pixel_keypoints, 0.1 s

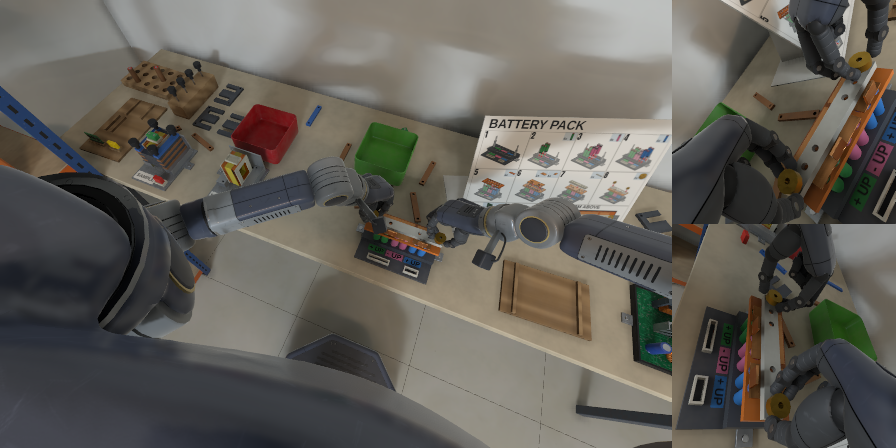R 241 30 673, 0 47 88, -67 -65 35, 21, tips 15 28 124, 24 62 126, 6 65 125, -10 40 66, -21 39 60. L 91 -25 704, 1 47 88, -79 55 -28, 22, tips 15 -26 124, 24 -63 125, 6 -63 125, -10 -40 66, -21 -39 59. Base. Head 22 62. Camera 1559, 0 -47 -88

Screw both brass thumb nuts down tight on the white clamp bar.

R622478501607524505599513497t501513496i499493497m500492497r500500498l500500498 L543439501531489502542478499t501495499i500502499m500501499r500500500l500500500 B500500500 E500500
